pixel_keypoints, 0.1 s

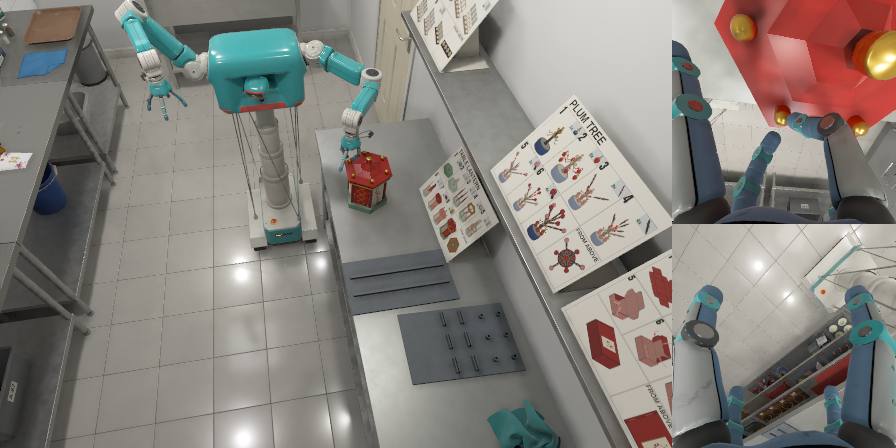R -701 -489 1798, 0 59 81, 98 -14 10, 126, tips 0 -73 123, 72 0 123, 0 72 123, -72 0 123. L 63 -292 1887, -1 59 81, 89 37 -27, 13, tips 0 13 123, 92 0 112, 0 -14 123, -95 0 110. Base. Camera 2451, 0 -59 -81

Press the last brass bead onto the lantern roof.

R322287500 L514368500516400501511398499t500495500i503500496m500505500r498500499
